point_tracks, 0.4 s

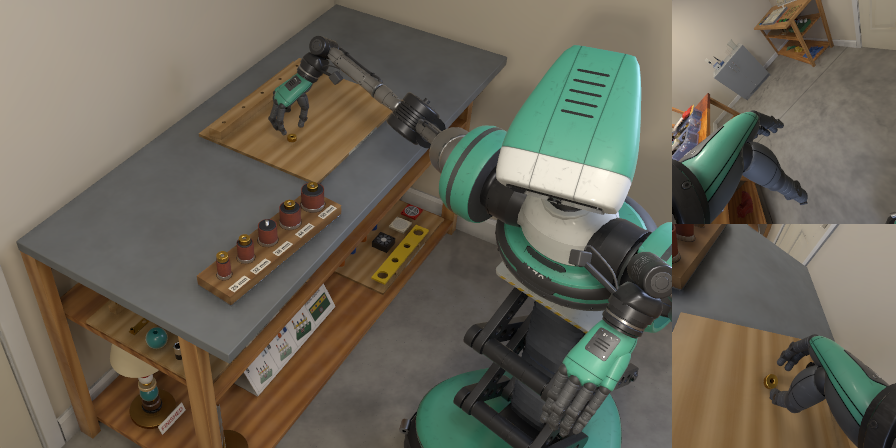R -116 -256 2199, 0 74 67, -88 31 -35, 37, tips 15 21 125, 24 73 126, 6 73 126, -10 40 66, -21 39 59. L 352 256 1257, -1 74 67, 72 -46 52, 96, tips 15 12 123, 21 -106 124, 4 -106 125, -13 -107 122, -28 -104 102. Base. Camera 1337, 1 -74 -67
0: (289.1, 85.6, 2.118)
1: (300.4, 121.8, 2.209)
2: (280.7, 127.7, 2.189)
3: (0.015, 0.021, 0.125)
4: (0.024, 0.073, 0.126)
5: (0.006, 0.073, 0.126)
6: (-0.010, 0.040, 0.066)
7: (-0.021, 0.039, 0.059)
10: (588.2, 342.4, 1.177)
11: (593.5, 373.2, 1.287)
12: (548.4, 417.0, 1.227)
13: (0.015, 0.012, 0.123)
14: (0.021, -0.106, 0.124)
15: (0.004, -0.106, 0.125)
16: (-0.013, -0.107, 0.122)
17: (-0.028, -0.104, 0.102)
base: (0.000, 0.000, 0.000)

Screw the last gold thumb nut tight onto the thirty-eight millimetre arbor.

0: (289.5, 89.8, 2.127)
1: (300.8, 125.5, 2.218)
2: (281.2, 131.6, 2.197)
3: (0.015, 0.020, 0.125)
7: (-0.021, 0.039, 0.060)
10: (588.2, 342.6, 1.177)
11: (593.5, 373.4, 1.287)
12: (548.3, 417.2, 1.227)
